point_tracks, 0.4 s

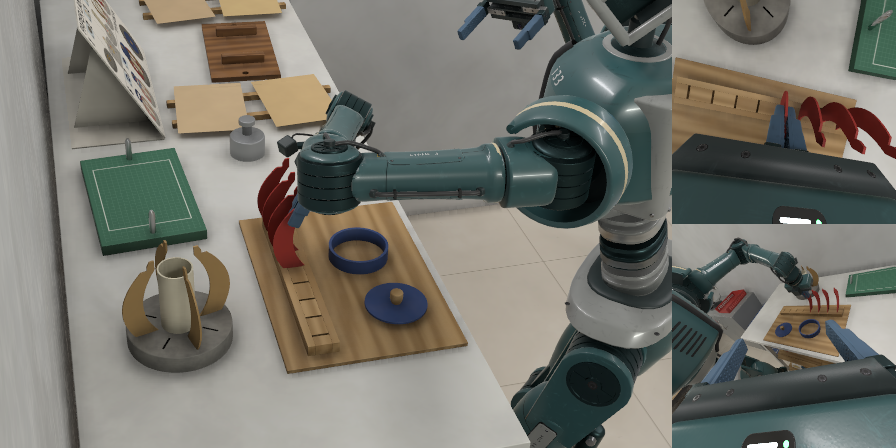R 274 -331 1903, -60 68 -41, -72 -25 65, 110. L -68 -10 1807, -43 79 43, -25 -56 79, 3. Base. Camera 1161, 3 -82 -57
0: (526.5, -4.9, 1.953)
1: (521.2, 40.5, 1.861)
2: (461.1, 30.5, 1.945)
10: (324.9, 158.5, 1.756)
11: (292.7, 213.3, 1.816)
12: (295.7, 220.9, 1.798)
base: (0.000, 0.000, 0.000)

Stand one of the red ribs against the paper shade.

0: (526.4, -4.9, 1.953)
1: (521.1, 40.5, 1.862)
2: (461.0, 30.6, 1.946)
10: (324.1, 144.4, 1.739)
11: (291.8, 200.6, 1.799)
12: (294.4, 207.2, 1.783)
